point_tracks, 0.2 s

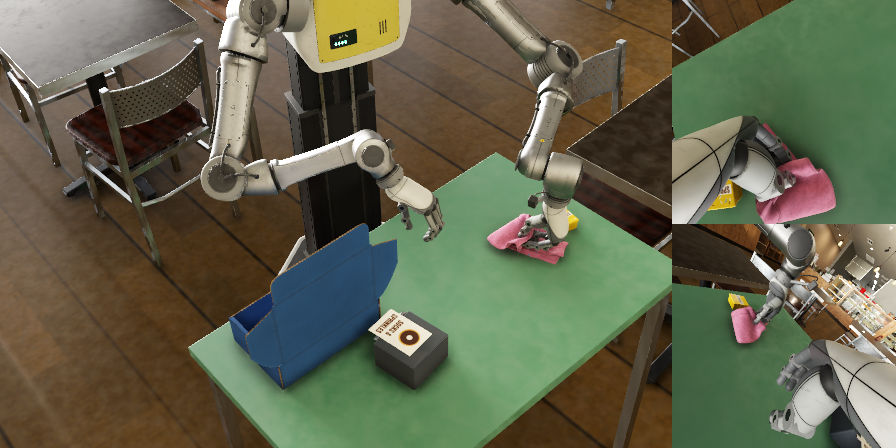R 195 7 2036, 7 73 68, 89 26 -37, 36, tips 14 25 134, 25 77 135, 7 77 135, -11 77 131. L 453 33 2096, -50 25 83, -61 -78 -14, 2, tips 17 -42 134, 26 -58 135, 6 -61 134, -11 -52 130. Base. Camera 1536, -8 -72 -69
0: (418.7, 187.1, 1.954)
1: (407.9, 222.9, 2.047)
2: (430.3, 229.1, 2.026)
3: (0.014, 0.025, 0.134)
4: (0.025, 0.077, 0.135)
5: (0.007, 0.077, 0.135)
6: (-0.011, 0.077, 0.131)
10: (560.3, 224.2, 1.996)
11: (521.7, 233.0, 2.094)
12: (527.0, 240.2, 2.097)
13: (0.017, -0.042, 0.134)
14: (0.026, -0.058, 0.135)
15: (0.006, -0.061, 0.134)
16: (-0.011, -0.052, 0.130)
base: (0.000, 0.000, 0.000)

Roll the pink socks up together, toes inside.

0: (418.7, 187.2, 1.954)
1: (407.9, 223.0, 2.047)
2: (430.2, 229.1, 2.026)
3: (0.014, 0.024, 0.134)
10: (561.3, 225.1, 1.996)
11: (522.6, 234.2, 2.094)
12: (527.5, 240.6, 2.097)
13: (0.021, -0.075, 0.117)
14: (0.021, -0.039, 0.126)
15: (0.006, -0.052, 0.130)
16: (-0.011, -0.051, 0.129)
